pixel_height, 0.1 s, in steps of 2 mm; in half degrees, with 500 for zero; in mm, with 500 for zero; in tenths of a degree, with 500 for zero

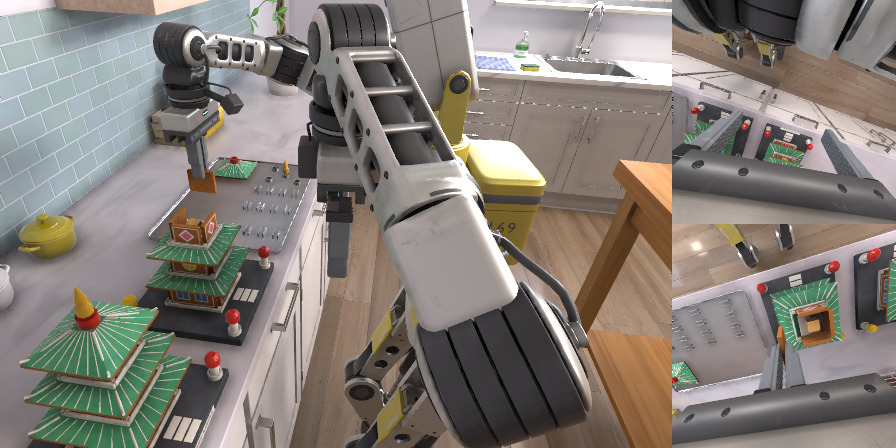R -229 349 692, 0 100 1, -18 1 -98, 6. L 14 283 410, 0 100 0, -2 0 -100, 110. Base. Camera 1516, 2 55 84, 100 -4 0

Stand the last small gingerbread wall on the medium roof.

R197186571500498501501 L337232616500500500500 B500500500
